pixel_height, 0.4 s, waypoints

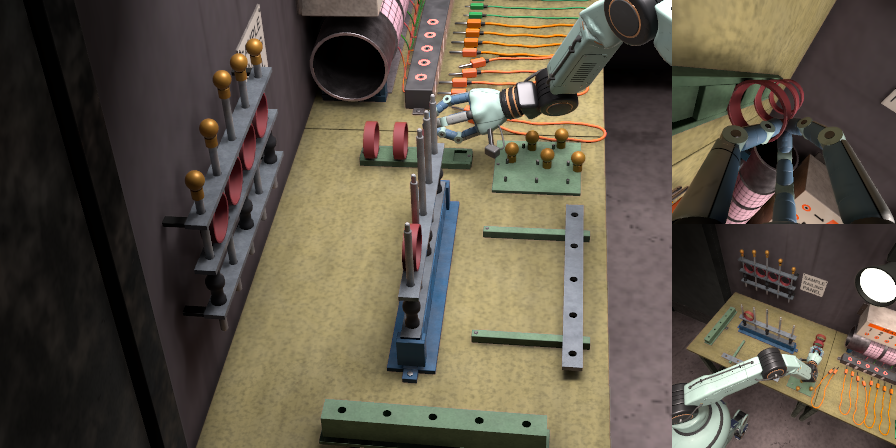R 86 1233 1825, -93 34 17, -33 -94 6, 5, tips 0 -10 146, 9 6 147, -8 6 147. Base. Camera 1319, -5 63 78, 100 8 0

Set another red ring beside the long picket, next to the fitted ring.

R431121093500500500495t500512493i484488490m515489489 B500500500
